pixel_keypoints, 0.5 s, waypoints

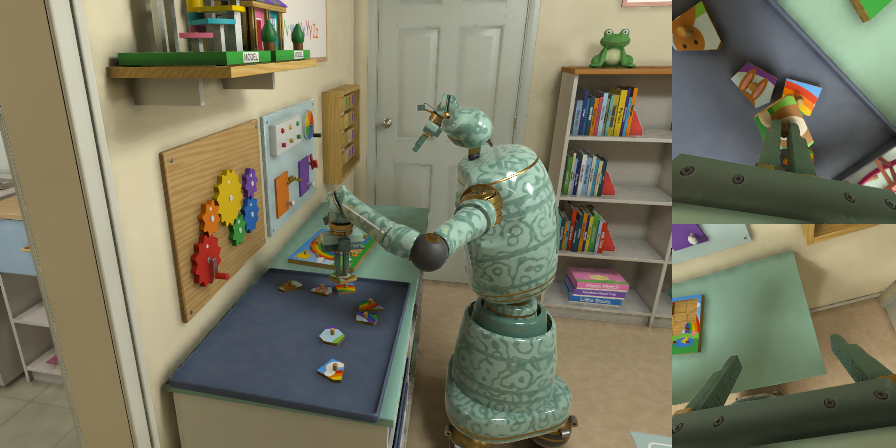R 338 -324 2002, -53 74 42, 25 -34 91, 110. L 16 137 1382, 1 95 32, 97 -8 21, 9. Base. Camera 686, -1 -94 -34

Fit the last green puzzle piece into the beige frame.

R597347500 L508494566511547567507550562 B500500500
